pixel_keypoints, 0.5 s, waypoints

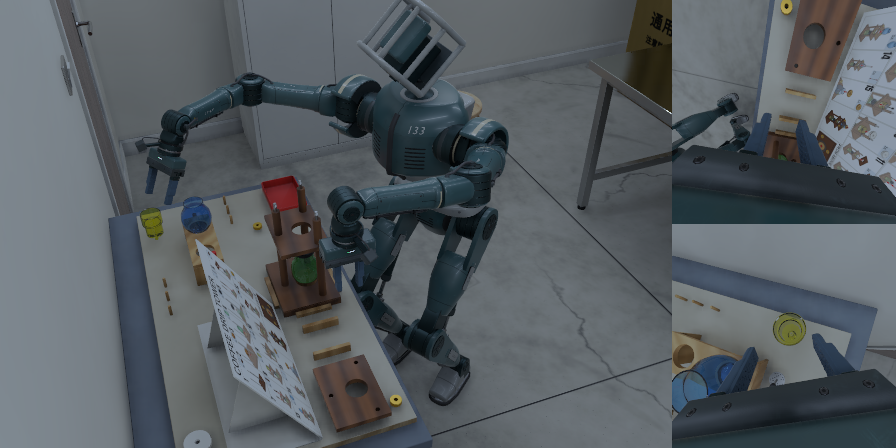R -492 -81 1925, -28 93 25, -75 -37 55, 76. L 28 127 1505, 4 79 61, -95 22 -22, 36. Base. Camera 1252, -5 -79 -61

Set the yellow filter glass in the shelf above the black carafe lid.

R329408508330478508309459508 B500500500
